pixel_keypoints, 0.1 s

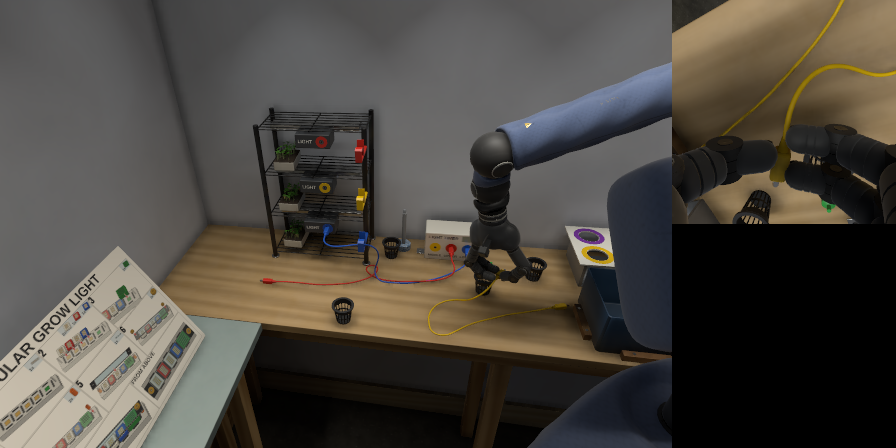R 395 130 1079, 26 80 54, -77 -16 61, 5, tips 0 -17 159, 15 10 159, -15 12 160. Base. Camera 820, -5 -83 -55

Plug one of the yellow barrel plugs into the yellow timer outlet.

R635514528645571528638570522t500514491i500491494m500487493 B500500500
